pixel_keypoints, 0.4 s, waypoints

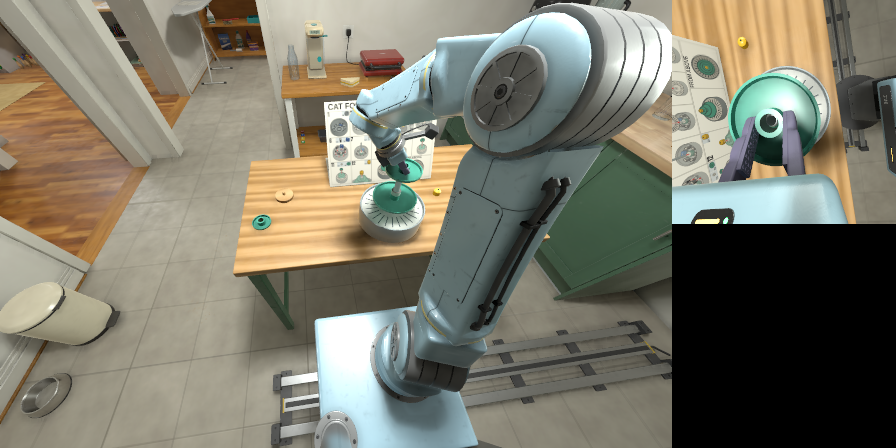R 187 -148 607, 57 44 70, 13 79 -60, 28. Base. Camera 1491, 0 -60 -80

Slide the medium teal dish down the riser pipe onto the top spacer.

R549371511564410505568424514
